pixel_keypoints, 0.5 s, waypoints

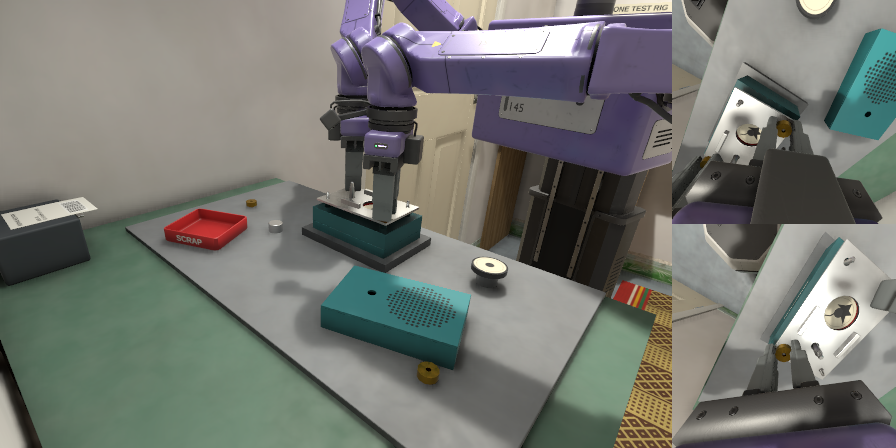R 31 -78 719, -1 91 42, -1 42 -91, 21. L 75 -23 600, -1 91 41, -36 38 -85, 22. Base. Camera 325, 2 -91 -42

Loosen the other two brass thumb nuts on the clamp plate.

R518336501514431494519439508 L553360501548482506547470498 B500500500
